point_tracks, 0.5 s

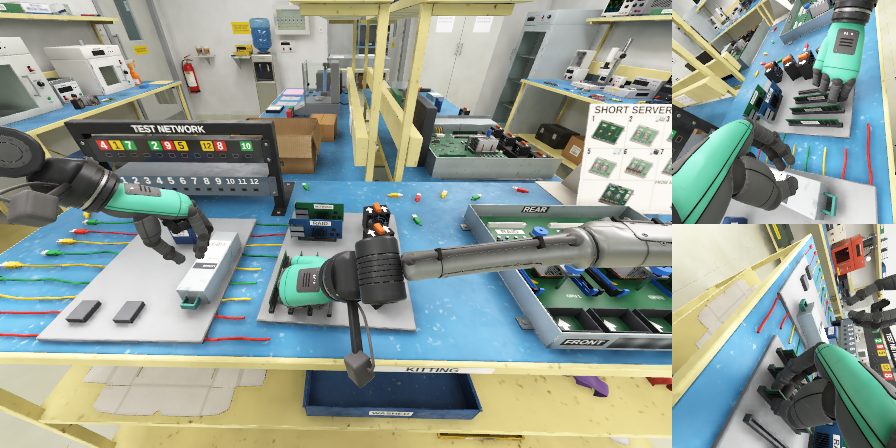R -49 137 461, 4 39 92, -100 -4 6, 5, tips 15 37 125, 24 56 126, 7 57 126, -10 40 66, -21 39 60. L -246 48 420, 3 79 61, -80 38 -46, 13, tips 15 -33 124, 24 -61 125, 7 -61 125, -10 -41 66, -21 -39 60. Base. Camera 430, 0 -79 -62
0: (296.7, 287.8, 0.351)
1: (315.0, 298.3, 0.460)
2: (301.6, 297.5, 0.462)
3: (0.015, 0.037, 0.125)
4: (0.024, 0.056, 0.126)
5: (0.007, 0.057, 0.126)
6: (-0.010, 0.040, 0.066)
7: (-0.021, 0.039, 0.060)
10: (154.1, 188.7, 0.347)
11: (176.4, 256.3, 0.412)
12: (197.9, 247.6, 0.428)
13: (0.015, -0.033, 0.124)
14: (0.024, -0.061, 0.125)
15: (0.007, -0.061, 0.125)
16: (-0.010, -0.041, 0.066)
17: (-0.021, -0.039, 0.060)
base: (0.000, 0.000, 0.000)

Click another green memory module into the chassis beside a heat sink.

0: (296.5, 282.4, 0.345)
1: (313.8, 294.4, 0.455)
2: (302.8, 293.7, 0.456)
3: (0.017, 0.062, 0.115)
4: (0.022, 0.044, 0.121)
5: (0.006, 0.045, 0.120)
6: (-0.010, 0.040, 0.063)
7: (-0.021, 0.039, 0.056)
10: (245.6, 156.2, 0.392)
11: (257.2, 223.5, 0.453)
12: (276.1, 218.0, 0.461)
13: (0.015, -0.032, 0.124)
15: (0.007, -0.062, 0.125)
17: (-0.021, -0.039, 0.059)
